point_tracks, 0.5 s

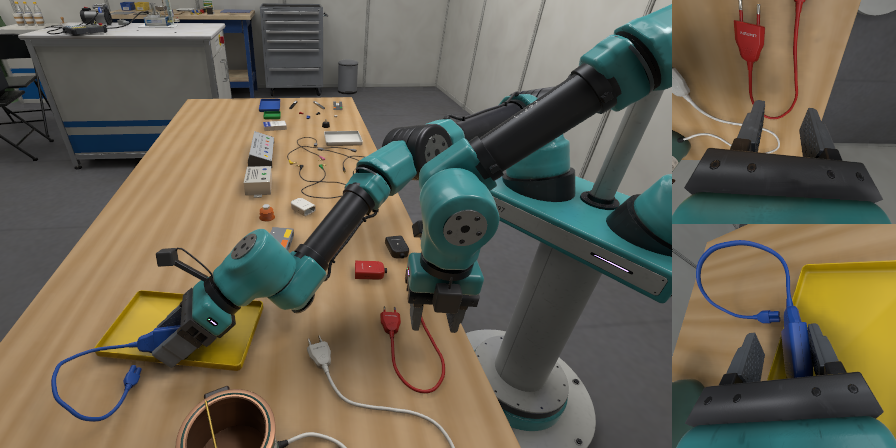R -259 183 603, -75 66 -2, -31 -33 89, 56. L 148 141 586, -1 83 55, 100 4 -4, 45. Camera 1324, 2 -83 -55
0: (226.8, 289.4, 0.605)
1: (166.8, 355.9, 0.569)
2: (170.2, 326.5, 0.637)
10: (446.8, 253.4, 0.519)
11: (454.8, 317.0, 0.584)
12: (411.2, 314.7, 0.587)

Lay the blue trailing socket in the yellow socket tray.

0: (225.8, 282.1, 0.611)
1: (166.4, 347.5, 0.575)
2: (169.8, 319.3, 0.643)
